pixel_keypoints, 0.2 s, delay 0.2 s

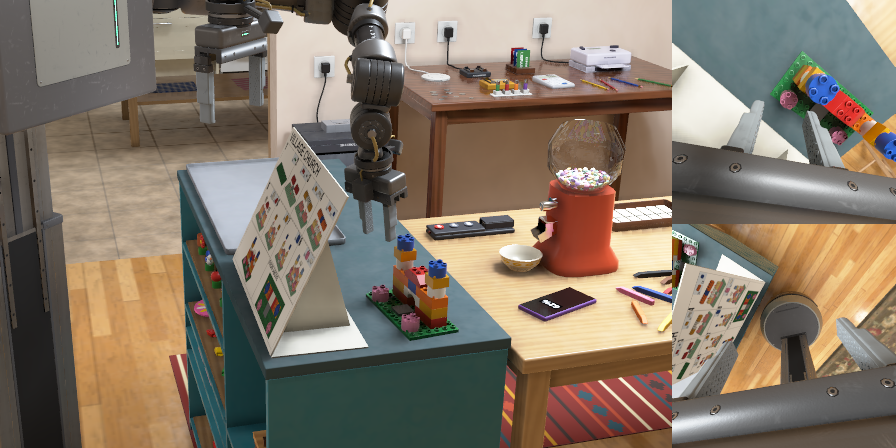R -150 -172 1446, -2 93 36, -51 30 -81, 110. L 79 11 1828, 9 89 45, 72 25 -64, 44. Base. Camera 803, 2 -93 -36

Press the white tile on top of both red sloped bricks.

R395199501422309501369337501 L522381545538473544513462543 B500500500
